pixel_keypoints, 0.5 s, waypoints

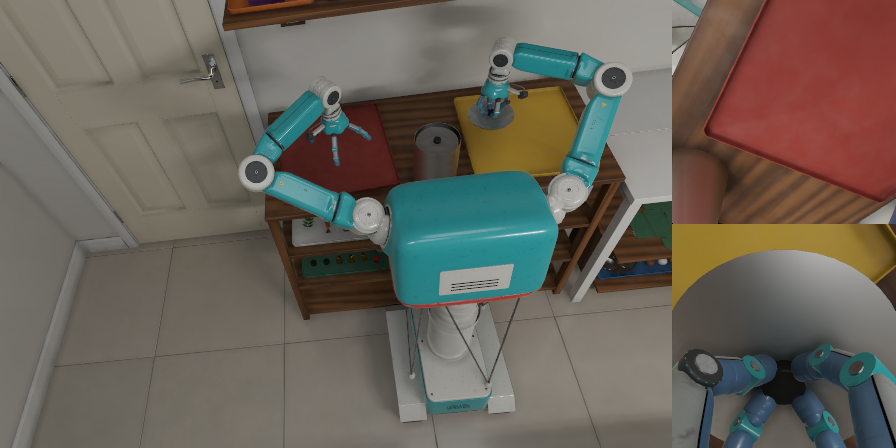R 495 -360 1557, 10 58 81, -99 11 5, 17, tips 0 -15 121, 15 0 121, 0 16 122, -16 0 122. L 12 -256 1508, 20 48 86, -98 2 22, 126, tips 0 90 112, 89 0 112, 0 -90 112, -90 0 112. Base. Camera 1267, -11 -59 -80

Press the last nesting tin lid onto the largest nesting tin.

R628295465628340468620343467t500527479i463500467m500462465r539500464 L495337500t500500499i501500500m500500500r500500499 B500500500
